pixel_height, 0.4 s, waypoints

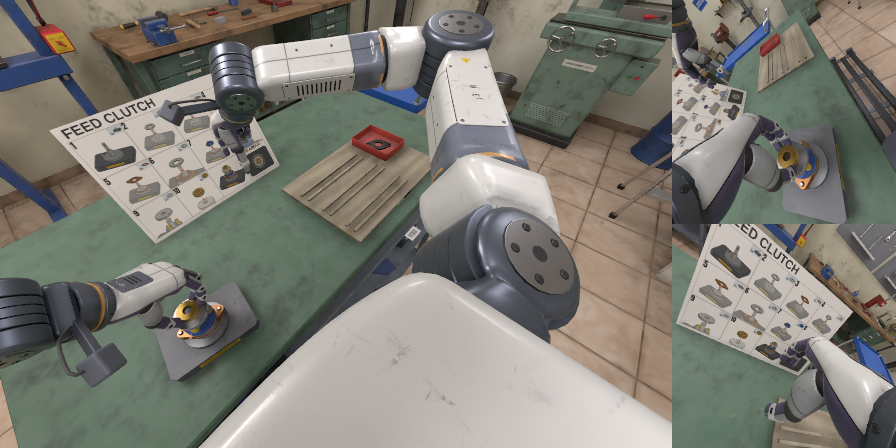R -222 356 473, 0 100 0, -62 0 79, 69, tips 15 5 124, 24 89 126, 6 89 125, -10 40 66, -22 39 60. L -259 437 158, 0 100 0, -43 0 -90, 28, tips 15 -25 124, 24 -68 125, 6 -68 125, -10 -43 56, -22 -42 51. Base. Camera 549, 0 78 62, 100 0 0

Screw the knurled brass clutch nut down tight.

R237157193500500500501t500499500i500501500m500501500r500500500l501500499 L186307113501513500485t502479494i499509498m500509497r500500500l501501500 B500500500
